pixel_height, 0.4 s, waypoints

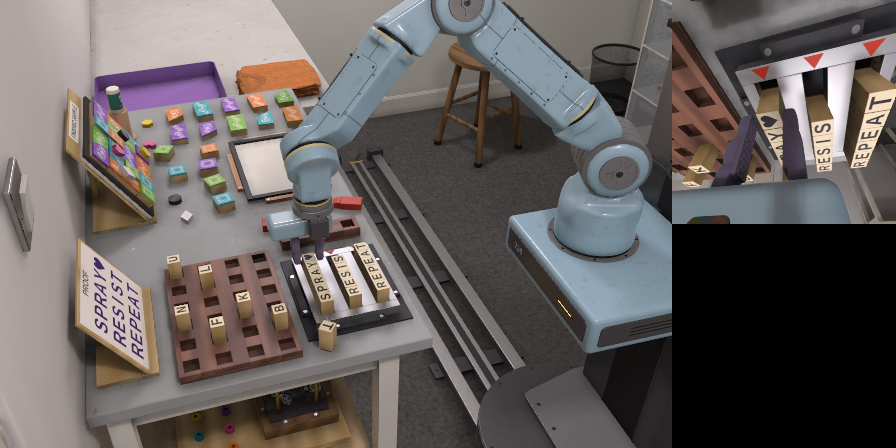R -56 754 971, 1 100 -1, 96 0 27, 28. Base. Camera 794, -2 58 81, 100 3 0

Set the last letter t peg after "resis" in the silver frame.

R320248070501514501500 B500500500
